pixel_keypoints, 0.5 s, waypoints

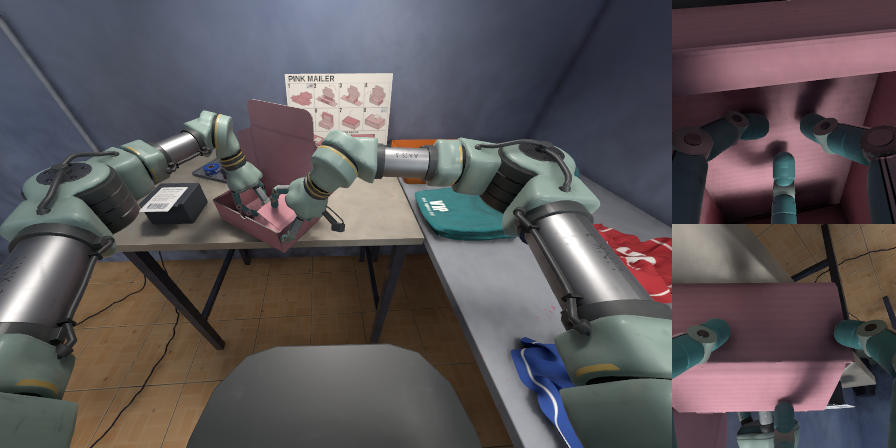R -113 -11 557, -50 40 77, -80 12 -59, 87, tips 0 -52 147, 43 25 146, -45 26 146. L -224 -46 679, 23 72 66, 10 -69 72, 28, tips 0 22 146, 19 -11 146, -19 -11 146. Base. Camera 1291, 0 -74 -67

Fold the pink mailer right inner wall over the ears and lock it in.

R451452512468490494436506552t500511500i493496500m512493500 L406431515429471522422493500t500500500i526484506m500500500 B500500500
